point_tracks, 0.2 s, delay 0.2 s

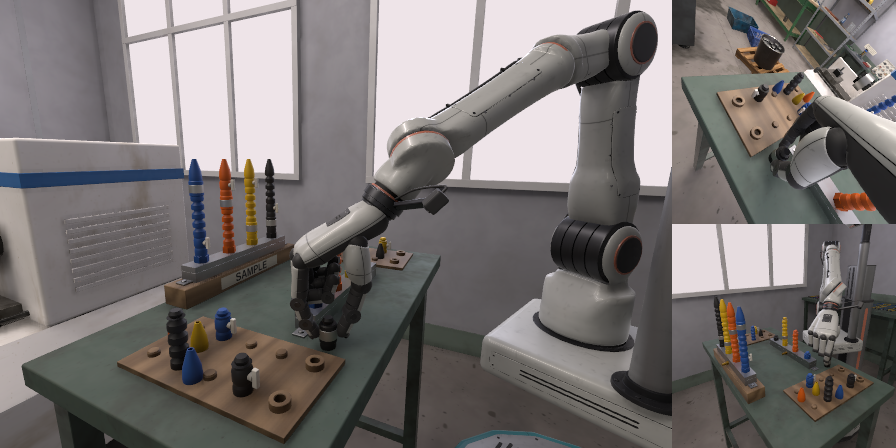R -11 155 500, -1 98 20, -100 1 -8, 7, tips 22 46 176, 22 89 178, 9 61 101, -14 57 90, -30 56 80. Base. Camera 1108, 1 -98 -20
0: (328.1, 249.0, 0.476)
1: (337.0, 324.4, 0.501)
2: (319.1, 325.0, 0.499)
3: (0.022, 0.046, 0.176)
4: (0.022, 0.089, 0.178)
5: (0.009, 0.061, 0.101)
6: (-0.014, 0.057, 0.090)
7: (-0.030, 0.056, 0.080)
base: (0.000, 0.000, 0.000)

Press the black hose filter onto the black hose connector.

0: (342.3, 216.9, 0.489)
1: (347.9, 292.2, 0.513)
2: (335.2, 292.5, 0.512)
3: (0.023, 0.061, 0.172)
4: (0.024, 0.075, 0.174)
5: (0.009, 0.061, 0.093)
6: (-0.014, 0.058, 0.083)
7: (-0.030, 0.058, 0.075)
